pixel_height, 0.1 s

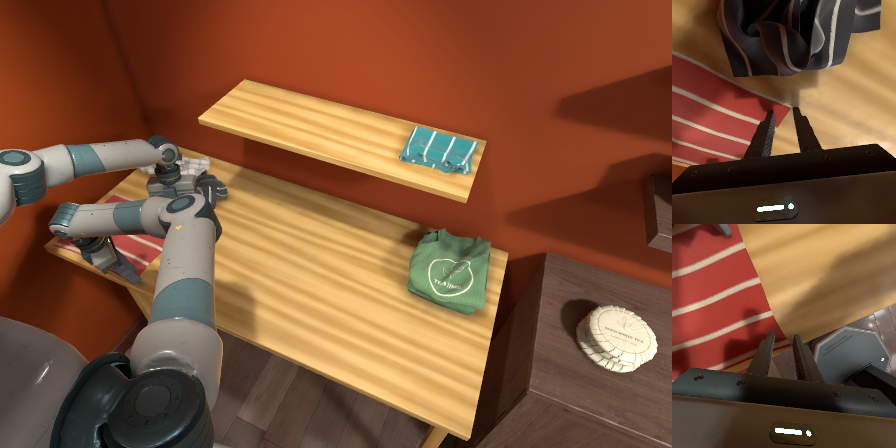R -556 959 677, 17 98 13, 56 1 -83, 33. L -466 965 874, 1 99 -16, 99 1 14, 33. Base. Camera 983, 1 74 67, 100 -2 0

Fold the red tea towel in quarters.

R132273026500500500500 L183225010501500501500 B500500500
